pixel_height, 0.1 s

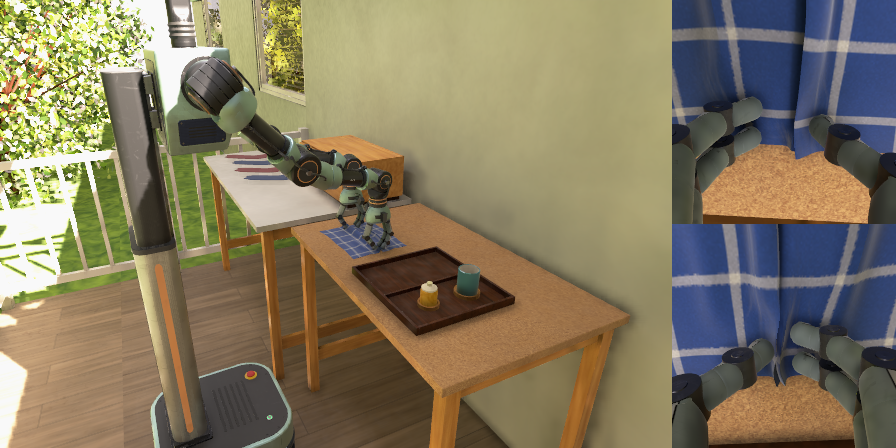R 133 661 1364, 2 100 0, 90 -2 44, 11, tips 0 -16 144, 12 13 146, -12 13 146. L 48 660 1549, 0 100 0, -90 1 -44, 32, tips 0 26 145, 12 -23 146, -12 -24 146. Base. Camera 677, -1 39 92, 100 2 0

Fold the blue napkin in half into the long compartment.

R377245012500500500503t500498501i500501501m500501501 L350224012500500499495t500501500i500504500m500505500 B500500500
